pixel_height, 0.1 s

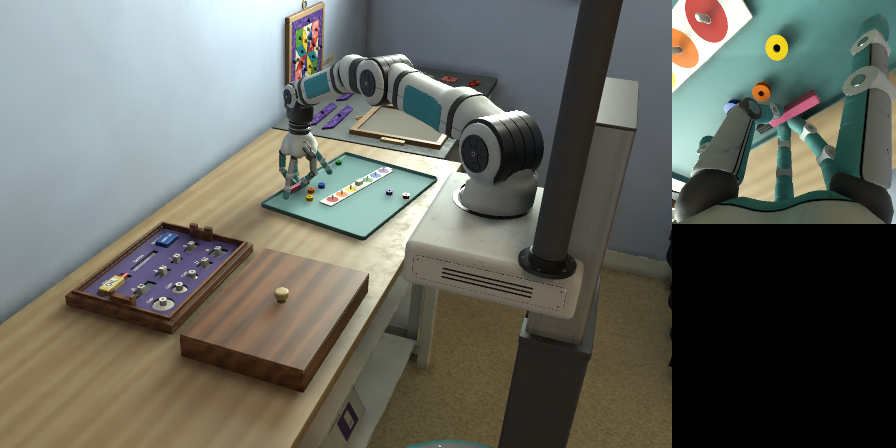R -71 840 1793, 0 100 0, -83 0 56, 10, tips 0 -14 146, 103 -34 137, 7 11 146, -7 11 146, -102 -33 138. Base. Camera 866, 2 48 88, 100 -4 0

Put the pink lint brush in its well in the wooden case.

R298180028500500500490t500510494i497501503m496493496r503492496l503501502 B500500500
